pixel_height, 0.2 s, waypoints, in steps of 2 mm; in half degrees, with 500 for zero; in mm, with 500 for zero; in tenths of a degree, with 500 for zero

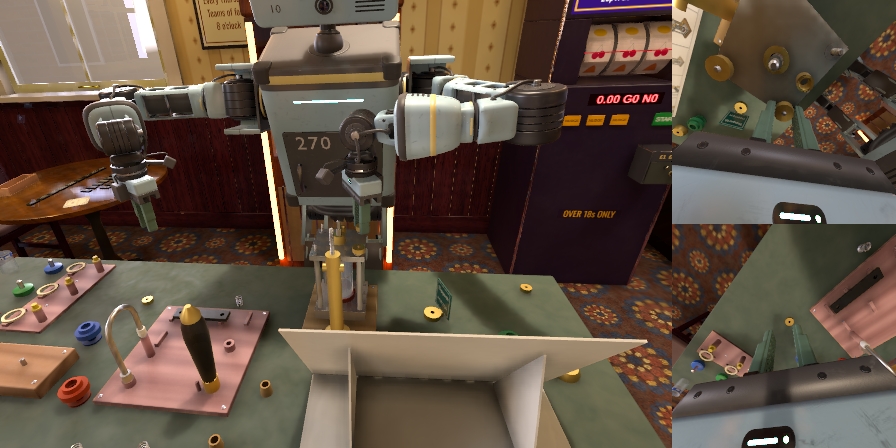R -466 384 758, 0 100 0, 78 0 -63, 26. L 39 379 699, 0 100 0, -30 0 95, 25. Base. Camera 1346, -2 47 88, 100 5 0

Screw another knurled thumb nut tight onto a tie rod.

R147223481 L361224484501531500510 B499500500
